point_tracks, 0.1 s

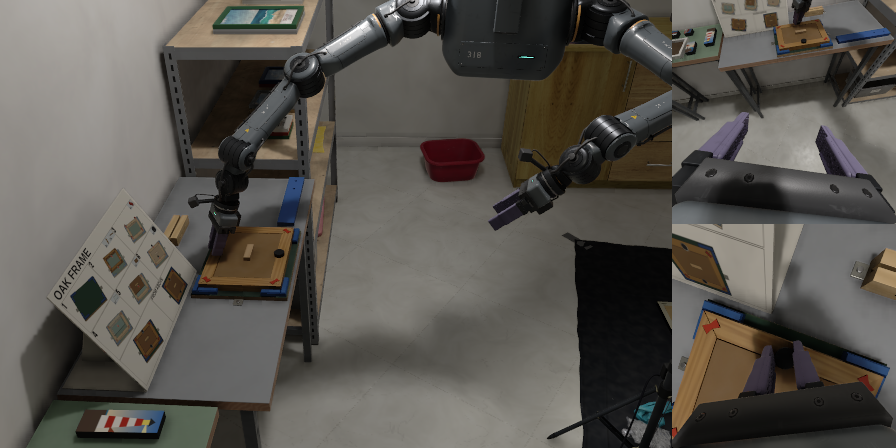R -337 67 1745, -29 87 40, -44 -49 75, 27. L 372 -20 1434, -72 51 46, 32 -34 88, 94. Base. Camera 1061, -2 -83 -56
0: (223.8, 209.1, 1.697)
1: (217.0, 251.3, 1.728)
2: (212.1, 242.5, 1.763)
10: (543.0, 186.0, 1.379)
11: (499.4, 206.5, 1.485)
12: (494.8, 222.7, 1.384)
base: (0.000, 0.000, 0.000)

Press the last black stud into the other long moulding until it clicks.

0: (224.7, 211.5, 1.703)
1: (216.5, 251.0, 1.743)
2: (214.4, 247.2, 1.758)
10: (543.1, 186.0, 1.379)
11: (499.5, 206.5, 1.485)
12: (494.9, 222.7, 1.384)
